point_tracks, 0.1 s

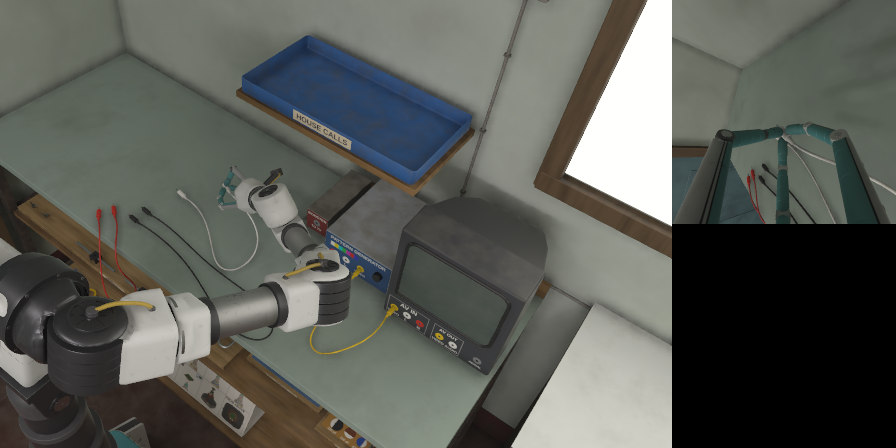R -280 -94 1640, -50 -18 85, 16 94 29, 7, tips 0 -8 198, 10 3 199, -11 4 199. Base. Camera 1283, 8 -66 -74
0: (244.6, 192.8, 1.539)
1: (225.7, 181.4, 1.636)
2: (227.9, 191.6, 1.644)
3: (0.000, -0.008, 0.198)
4: (0.010, 0.003, 0.199)
5: (-0.011, 0.004, 0.199)
base: (0.000, 0.000, 0.000)

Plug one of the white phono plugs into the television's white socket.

0: (260.6, 209.4, 1.507)
1: (244.7, 196.1, 1.609)
2: (245.4, 203.7, 1.615)
3: (0.000, -0.007, 0.197)
4: (0.002, 0.001, 0.196)
5: (-0.003, 0.002, 0.196)
